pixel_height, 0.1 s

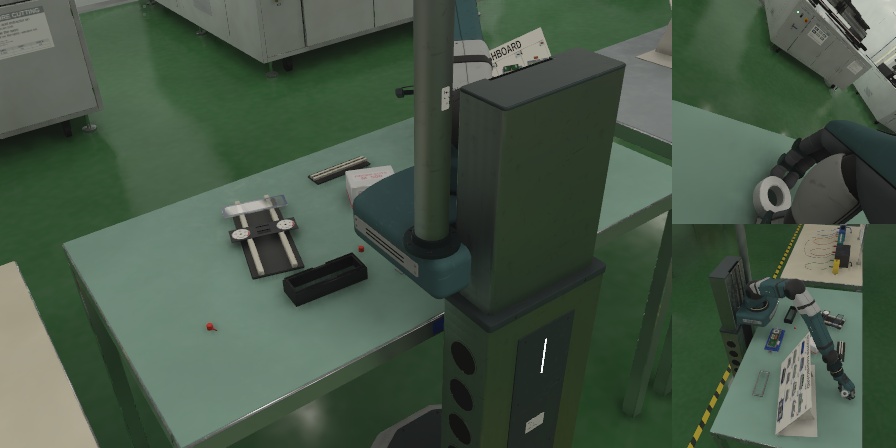R 182 854 1737, 0 100 0, 2 0 100, 33, tips 15 22 124, 24 70 126, 7 71 125. Base. Camera 871, -4 56 83, 100 7 0

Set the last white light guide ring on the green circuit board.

R422123021500500500485t501505499i500496499m500499500 B500500500
